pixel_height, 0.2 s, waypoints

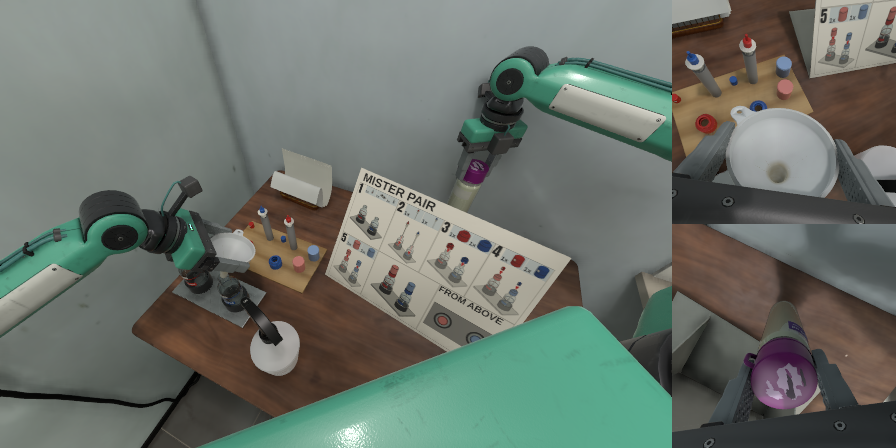R 311 407 502, 0 100 -1, 99 0 17, 52. L -210 468 332, 51 79 34, 54 1 -84, 90. Base. Head -18 49. Camera 667, 0 76 65, 100 0 0

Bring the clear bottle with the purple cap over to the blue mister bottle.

R473170261500500500490 L233248197502500497498 B500500500
